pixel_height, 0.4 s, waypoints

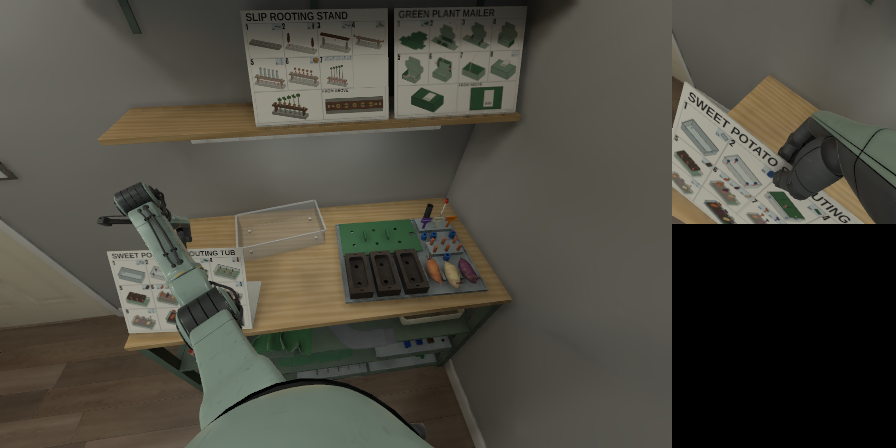R -509 647 505, -4 95 -31, -13 31 94, 1, tips 19 43 148, 28 64 149, 6 62 149, -14 52 67. Base. Camera 898, 0 71 70, 100 0 0

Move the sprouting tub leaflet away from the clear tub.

R174253251500500500517t500492500i502510499m501512500r501498505 B500500500
